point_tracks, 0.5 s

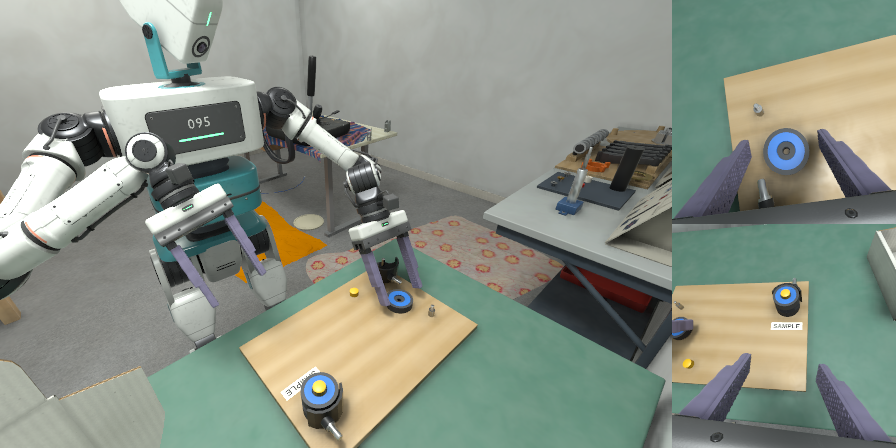R -174 105 569, 51 85 13, -76 51 -39, 82. L 141 146 708, 32 95 4, -83 30 -46, 84. Camera 1340, -3 -86 -51
0: (197.6, 224.7, 0.553)
1: (260.7, 266.4, 0.589)
2: (209.1, 300.5, 0.549)
10: (382.2, 238.1, 0.704)
11: (381.2, 299.7, 0.684)
12: (416.6, 280.8, 0.733)

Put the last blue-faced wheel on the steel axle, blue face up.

0: (197.5, 224.7, 0.553)
1: (260.7, 266.4, 0.589)
2: (209.1, 300.6, 0.549)
10: (382.1, 244.4, 0.710)
11: (382.8, 304.7, 0.693)
12: (414.8, 287.1, 0.737)
